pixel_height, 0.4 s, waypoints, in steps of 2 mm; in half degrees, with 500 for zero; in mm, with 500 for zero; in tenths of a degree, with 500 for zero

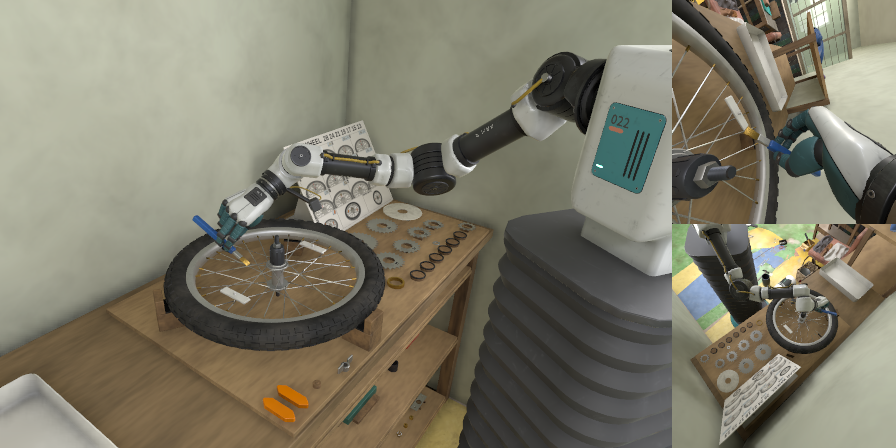R -215 515 912, -55 84 0, -34 -22 -91, 8, tips 15 35 124, 24 58 125, 6 59 125, -10 43 56, -22 42 51. Base. Camera 1477, 2 45 89, 100 -4 0

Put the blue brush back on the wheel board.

R260250485472543491492t504526489i497484494m499490496r500500500l501499501 B500500500
